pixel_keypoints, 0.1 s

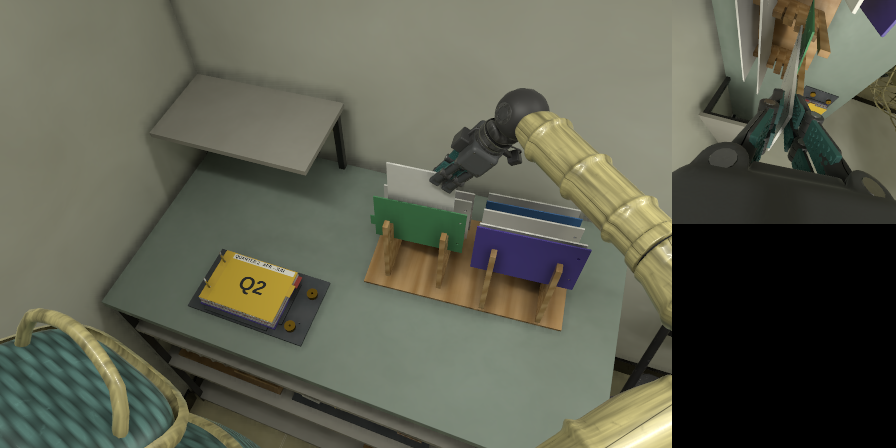R 223 -94 1100, -38 39 84, -35 78 -52, 12. Base. Camera 1213, -11 -58 -80

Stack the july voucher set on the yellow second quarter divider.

R625370497606417499602434499 B500500500
